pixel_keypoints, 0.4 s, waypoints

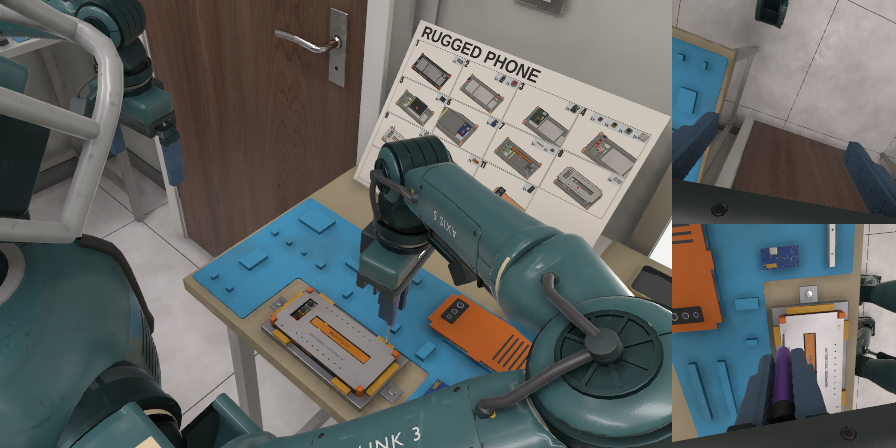R 70 100 691, -3 73 68, -56 55 -62, 14. L -275 -93 811, -4 72 69, -82 -42 38, 110. Base. Camera 1495, 3 -73 -68

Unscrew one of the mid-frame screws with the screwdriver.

R564525509558620501550635514 B500500500
